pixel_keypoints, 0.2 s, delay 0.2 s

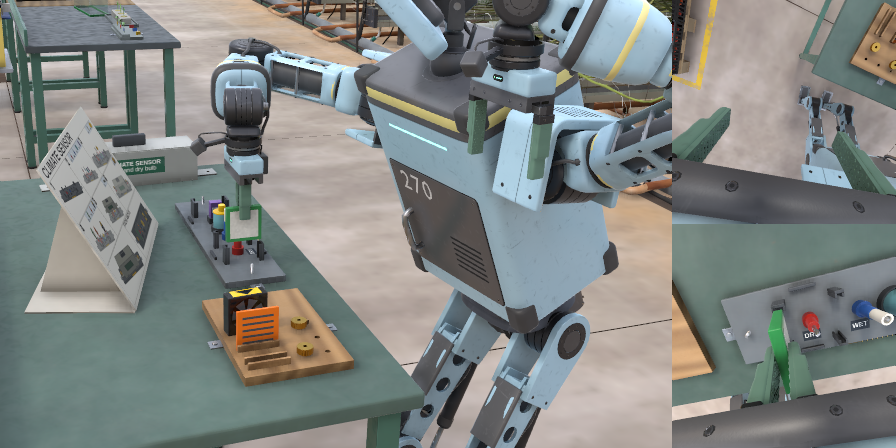R -179 -24 1792, -3 93 36, -36 -35 87, 11. L 221 -88 1216, -3 93 36, -51 -33 80, 110. Base. Camera 754, 4 -93 -36

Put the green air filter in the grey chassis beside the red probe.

R407395501409486502405480500 L676263500 B500500500
